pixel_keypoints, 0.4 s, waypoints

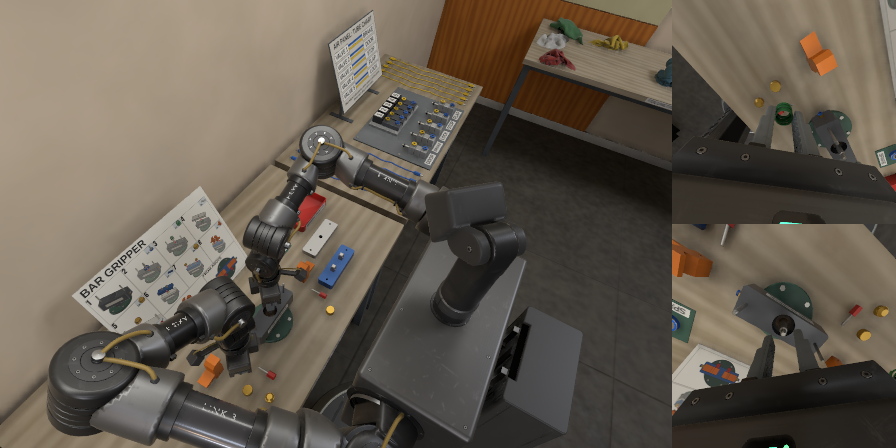R -181 209 1055, -9 64 76, 29 75 -60, 28. L -225 328 919, -9 64 76, -28 -75 60, 24. Base. Camera 1886, 9 -64 -76

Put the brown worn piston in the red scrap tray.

R432590532432612529434635529 L399674500403694498406717502 B500500500
